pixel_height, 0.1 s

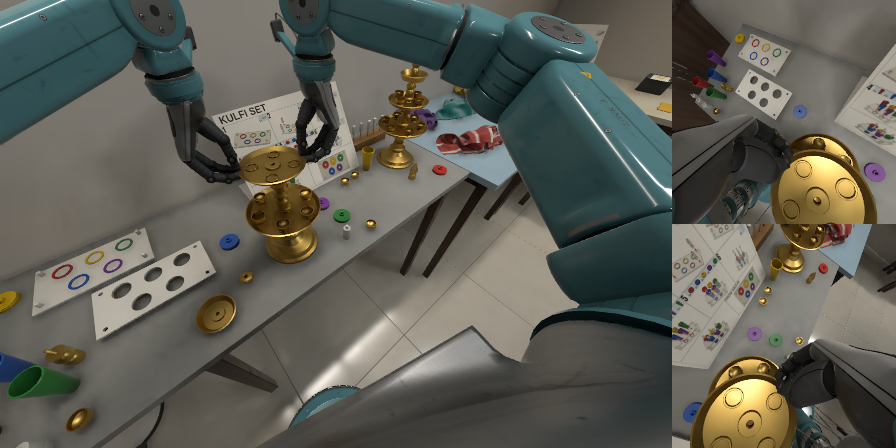R -73 251 407, -57 78 -25, 72 62 31, 0, tips 17 54 119, 24 65 125, 6 64 124. L -183 251 360, 57 78 25, 71 -62 33, 0, tips 17 -56 118, 24 -64 125, 7 -65 124. Base. Head -24 50. Camera 530, 0 76 65, 100 0 0

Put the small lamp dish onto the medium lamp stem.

R295154274500499502500t500502499i499490497m499491497 L245166274501501498500t500500500i499509498m499507498 B500500500
